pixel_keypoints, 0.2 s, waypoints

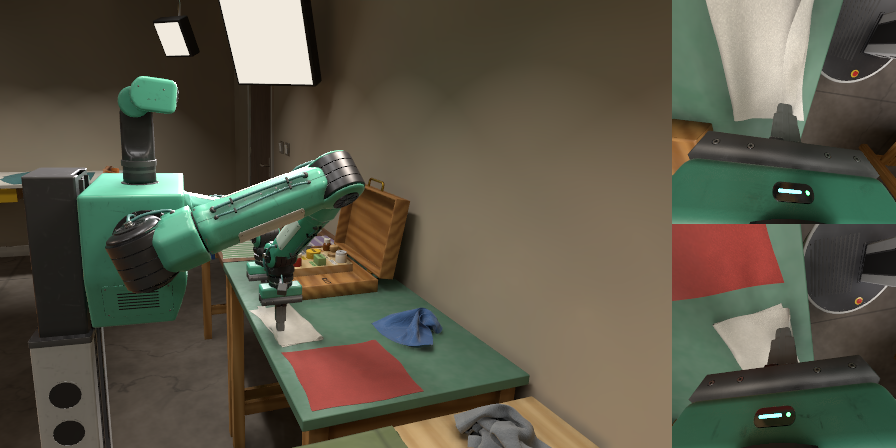R -153 281 1372, -3 97 24, -94 5 -33, 0. L -219 236 1550, -3 97 23, -94 5 -33, 0. Base. Camera 648, 3 -97 -24

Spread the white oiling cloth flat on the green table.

R444581497448642498439644496 L429550497425606497433604499 B500500500
